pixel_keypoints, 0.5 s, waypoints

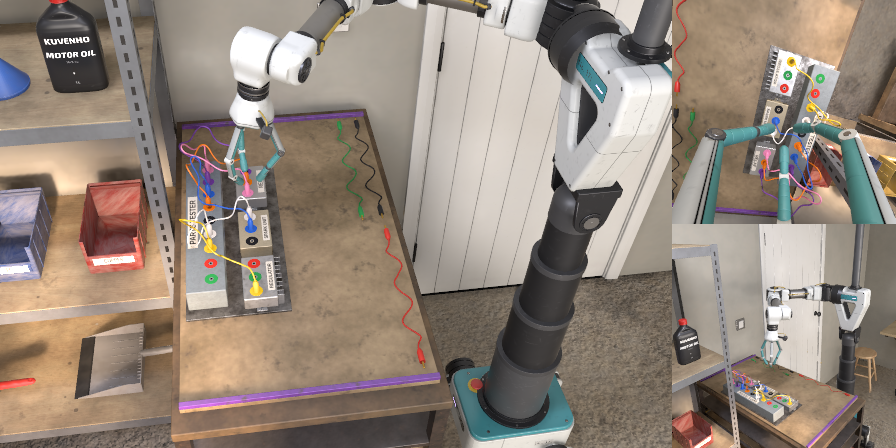R -182 -102 1501, -13 71 69, -99 -17 -1, 33, tips 0 -22 200, 20 11 199, -20 12 199. Base. Camera 1229, 2 -72 -70

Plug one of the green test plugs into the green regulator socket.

R468351575479426560463412577t500499500i500500500m500500500 B500500500
